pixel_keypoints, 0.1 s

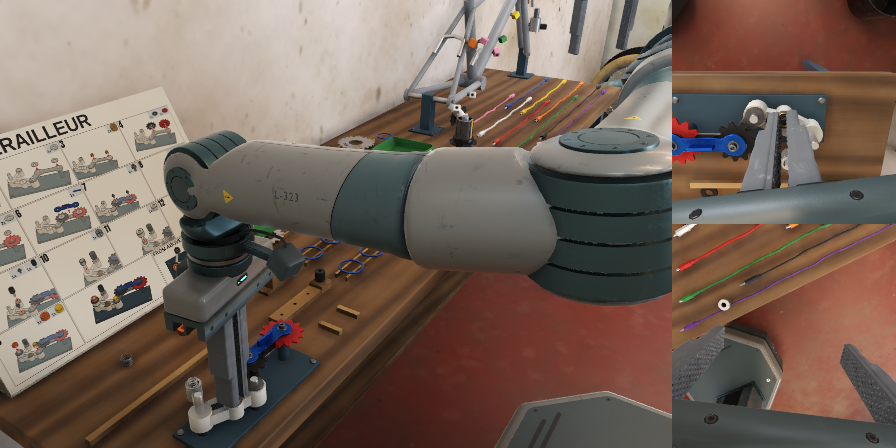R 605 -410 1466, 0 89 46, 93 -17 33, 128. L -116 184 707, -1 89 46, -43 42 -80, 7. Base. Camera 1323, 0 -89 -46

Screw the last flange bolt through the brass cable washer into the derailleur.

R770154500 L388610499387760494406728505 B500500500
